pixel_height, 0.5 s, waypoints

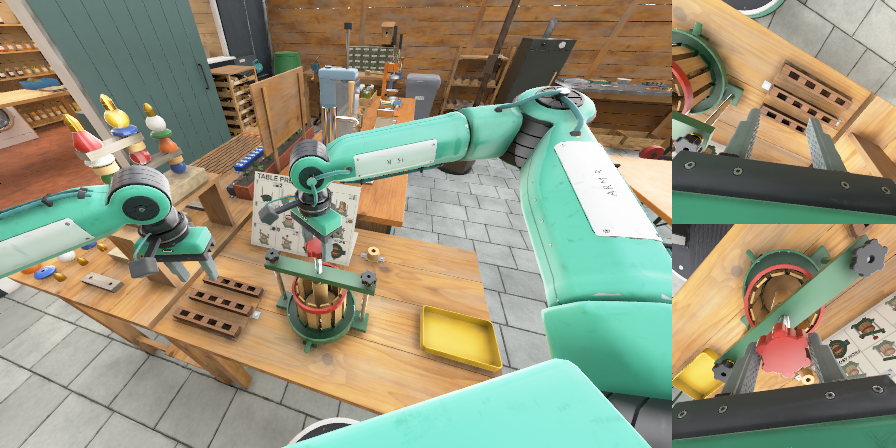R -42 391 348, 0 100 0, -69 0 72, 53. L -295 405 285, 0 100 1, -100 0 -4, 51. Base. Camera 698, 0 67 74, 100 0 0

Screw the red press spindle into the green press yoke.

R317249303499502500511 L198274293 B500500500
